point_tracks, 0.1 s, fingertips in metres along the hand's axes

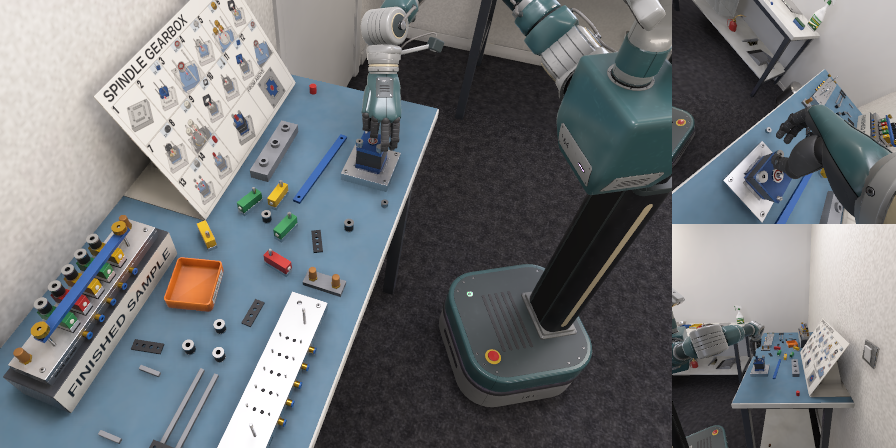R 109 -181 1135, 1 62 79, -3 79 -62, 25, tips 15 27 124, 24 67 125, 6 67 125, -10 41 65, -21 39 59. Base. Camera 915, 0 -61 -79
0: (390.6, 91.2, 1.040)
1: (386.4, 130.0, 1.149)
2: (387.0, 144.6, 1.121)
3 thumb: (0.015, 0.027, 0.124)
4 index: (0.024, 0.067, 0.125)
5 middle: (0.006, 0.067, 0.125)
6 ring: (-0.010, 0.041, 0.065)
7 little: (-0.021, 0.039, 0.059)
base: (0.000, 0.000, 0.000)

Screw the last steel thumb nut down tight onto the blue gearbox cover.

0: (398.9, 96.5, 1.042)
1: (390.0, 135.0, 1.150)
2: (398.9, 148.8, 1.124)
6 ring: (-0.010, 0.040, 0.066)
